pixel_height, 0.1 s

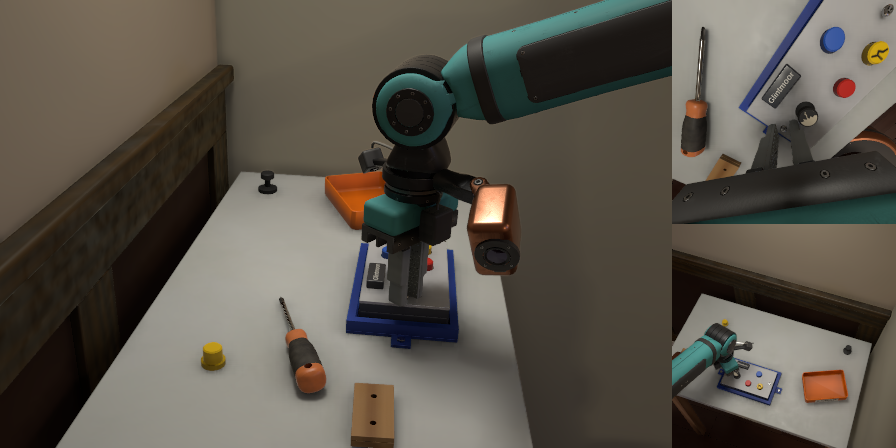R 92 419 732, 0 100 0, 72 0 70, 17. Camera 470, 1 42 91, 100 -3 0

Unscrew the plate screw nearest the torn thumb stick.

R405288052500502500505
